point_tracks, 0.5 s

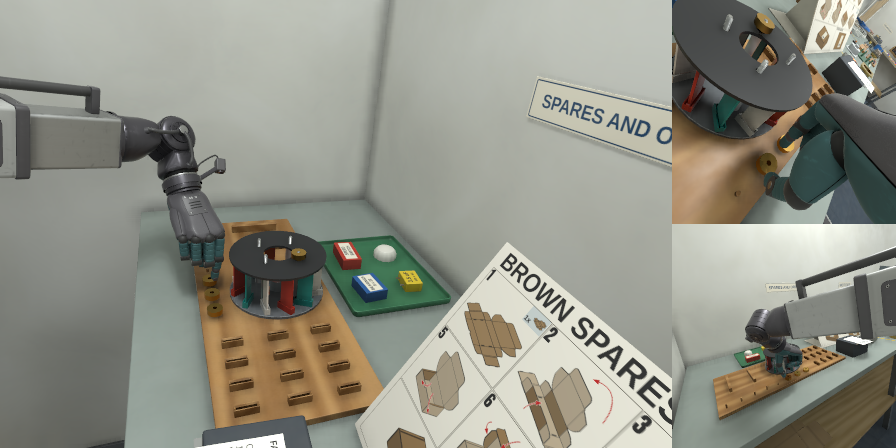R -227 76 796, -9 90 43, 61 39 -69, 16, tips 14 23 122, 15 72 123, 7 37 86, -8 32 78, -18 33 70. Base. Camera 1335, 9 -90 -43
0: (205.0, 203.8, 0.745)
1: (203.2, 261.0, 0.809)
2: (211.7, 270.4, 0.784)
3: (0.014, 0.023, 0.122)
4: (0.015, 0.072, 0.123)
5: (0.007, 0.037, 0.086)
6: (-0.008, 0.032, 0.078)
7: (-0.018, 0.033, 0.070)
base: (0.000, 0.000, 0.000)

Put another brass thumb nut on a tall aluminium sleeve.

0: (206.1, 210.5, 0.751)
1: (204.4, 266.8, 0.815)
2: (212.9, 276.2, 0.790)
4: (0.015, 0.073, 0.123)
5: (0.007, 0.037, 0.087)
